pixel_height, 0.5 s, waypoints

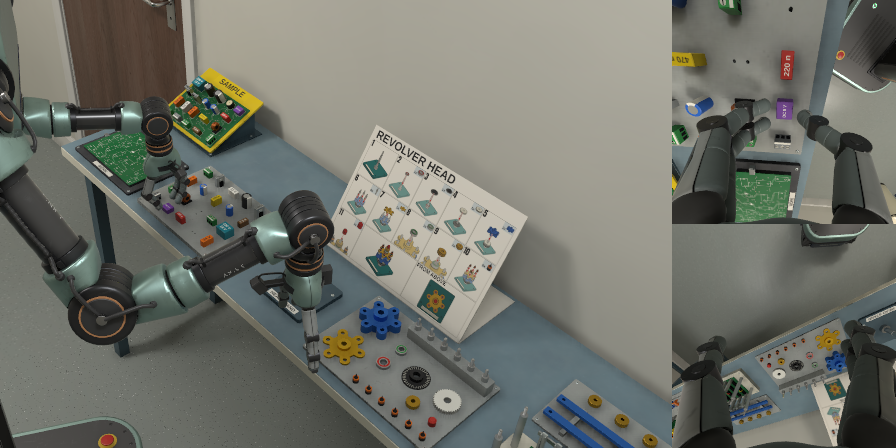R -1 1002 929, 0 100 0, -30 0 95, 126, tips 0 -75 146, 12 74 147, -12 74 147. L -331 1213 1522, 3 100 3, -73 4 -68, 29, tips 0 23 145, 12 -23 147, -12 -23 147. Base. Camera 1245, 4 64 77, 100 -6 0

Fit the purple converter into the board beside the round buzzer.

R300329243 L167204018500500500474t500492500i500509499m500508499 B500500500
